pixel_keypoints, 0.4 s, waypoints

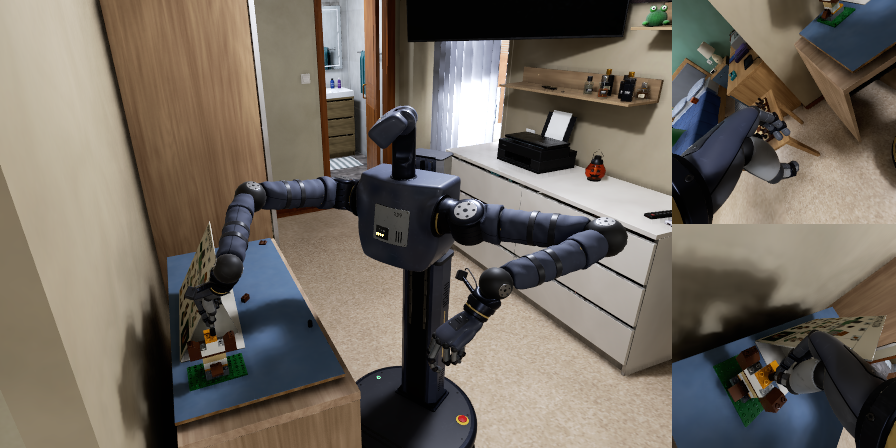R -346 270 1265, 5 92 40, -77 -22 60, 0, tips 15 40 125, 17 51 125, 6 44 70, -9 40 62, -21 39 56. L 263 325 1089, 5 91 40, 93 -18 31, 43, tips 15 -18 125, 24 -75 125, 6 -76 125, -10 -40 66, -22 -39 60. Base. Camera 1681, -5 -91 -40

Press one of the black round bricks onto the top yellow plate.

R367592502t500504498i500496498m500500499r499501499l500501499 Lt500500500i500500500r500500500l500500500
